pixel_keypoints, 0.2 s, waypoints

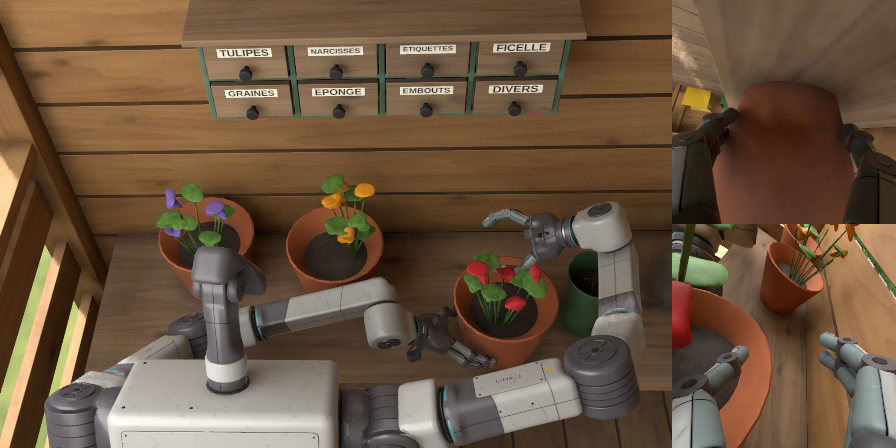R 325 43 1797, -77 17 62, -12 -98 13, 78, tips 0 -48 145, 12 47 147, -12 47 147. L 288 237 1848, 82 16 56, -31 -69 65, 118, tips 0 72 144, 12 -58 148, -12 -69 146. Camera 2260, -5 -62 -78

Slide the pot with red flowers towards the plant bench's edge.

R711515500661568500653493501t500500500i500500500m500500500 L576667498607640496632710499t500492501i500496500m500507502
